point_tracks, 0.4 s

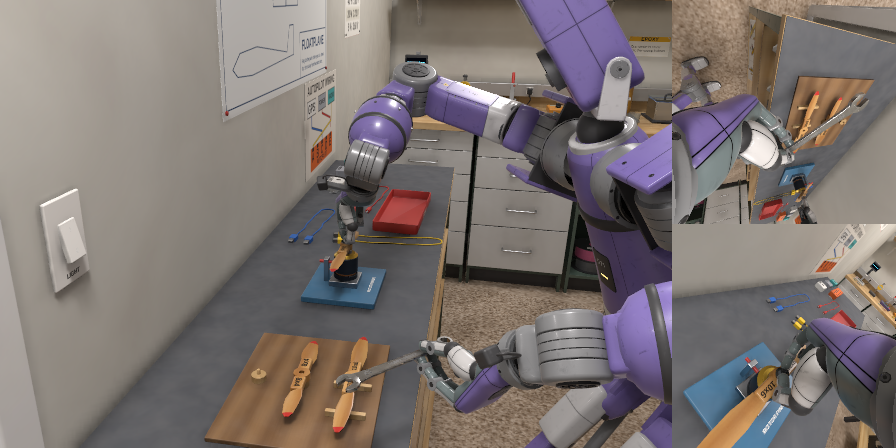R 23 37 1271, -1 94 34, -16 -34 93, 2, tips 18 33 107, 20 57 108, 7 43 67, -10 40 60. L 119 167 800, -53 -30 79, 1 -94 -35, 0, tips 16 -40 124, 24 -54 125, 6 -53 124, -10 -38 58. Base. Camera 583, 1 -94 -35
0: (346.9, 185.1, 1.230)
1: (347.0, 243.0, 1.261)
2: (345.2, 239.2, 1.281)
3: (0.018, 0.033, 0.107)
4: (0.020, 0.057, 0.108)
5: (0.007, 0.043, 0.067)
6: (-0.010, 0.040, 0.060)
10: (495.4, 400.8, 0.705)
11: (427.3, 345.2, 0.796)
12: (426.4, 358.6, 0.803)
13: (0.016, -0.040, 0.124)
14: (0.024, -0.054, 0.125)
15: (0.006, -0.053, 0.124)
16: (-0.010, -0.038, 0.058)
base: (0.000, 0.000, 0.000)

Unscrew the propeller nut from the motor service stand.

0: (345.2, 185.0, 1.233)
1: (348.8, 242.1, 1.268)
2: (340.8, 240.1, 1.278)
3: (0.019, 0.042, 0.102)
4: (0.021, 0.049, 0.104)
5: (0.007, 0.043, 0.064)
6: (-0.010, 0.041, 0.057)
10: (495.4, 400.3, 0.705)
11: (427.3, 344.8, 0.796)
12: (426.3, 358.2, 0.803)
13: (0.018, -0.064, 0.113)
14: (0.021, -0.042, 0.120)
15: (0.005, -0.042, 0.118)
